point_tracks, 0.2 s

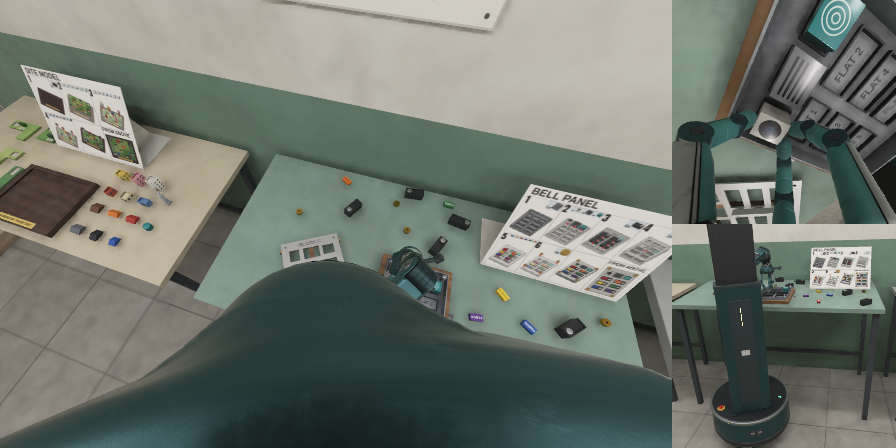R 193 171 767, -3 50 86, -31 82 -49, 32, tips 0 -44 152, 12 7 153, -12 7 153. Base. Head -7 62. Camera 1664, 0 -47 -88
0: (407.3, 263.8, 0.663)
1: (398.0, 269.9, 0.779)
2: (395.0, 285.2, 0.754)
3: (0.000, -0.044, 0.152)
4: (0.012, 0.007, 0.153)
5: (-0.012, 0.007, 0.153)
base: (0.000, 0.000, 0.000)
head: (-0.117, 1.083)

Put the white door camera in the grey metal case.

0: (406.7, 264.5, 0.668)
1: (397.2, 272.6, 0.781)
2: (395.0, 283.5, 0.763)
3: (0.000, -0.039, 0.151)
4: (0.012, 0.006, 0.152)
5: (-0.011, 0.006, 0.153)
